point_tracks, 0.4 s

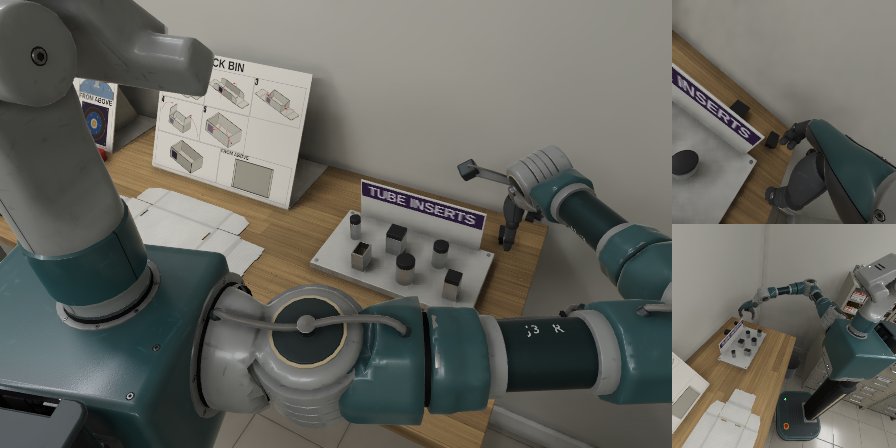R 320 10 884, 3 75 67, 39 -62 68, 65, tips 15 7 124, 24 87 125, 6 87 125, -10 40 63, -22 40 58. Base. Camera 1567, -4 -75 -66
0: (525.0, 175.2, 0.804)
1: (506.3, 243.6, 0.855)
2: (513.1, 214.3, 0.913)
3: (0.015, 0.007, 0.124)
4: (0.024, 0.087, 0.125)
5: (0.006, 0.087, 0.125)
6: (-0.010, 0.040, 0.063)
7: (-0.022, 0.040, 0.058)
base: (0.000, 0.000, 0.000)

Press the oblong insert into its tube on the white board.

0: (522.6, 162.0, 0.872)
1: (507.9, 226.6, 0.922)
2: (510.7, 199.3, 0.982)
3: (0.015, 0.006, 0.124)
4: (0.023, 0.087, 0.125)
5: (0.006, 0.088, 0.125)
6: (-0.010, 0.040, 0.066)
7: (-0.021, 0.039, 0.059)
